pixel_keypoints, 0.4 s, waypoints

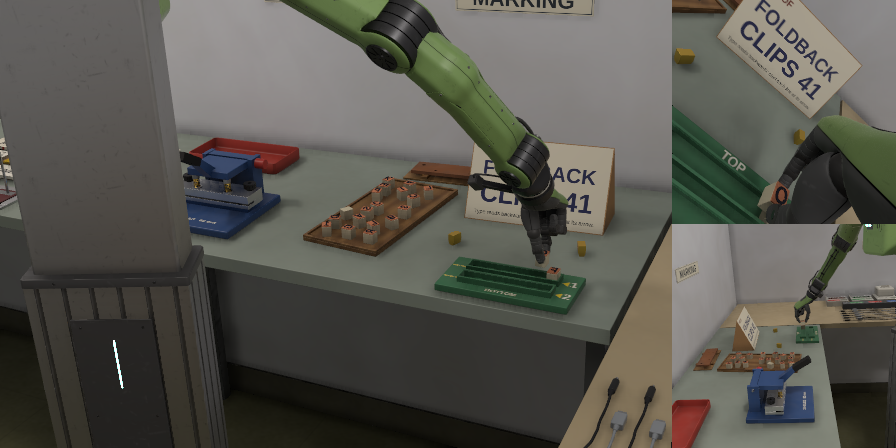R 355 47 1666, 16 94 31, 47 -35 81, 8, tips 15 31 124, 15 63 125, 6 45 62, -10 43 56. Base. Camera 813, -6 -91 -41

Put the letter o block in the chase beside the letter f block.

R696447503702549505705542501t501510497i501491498m500500500r500500500
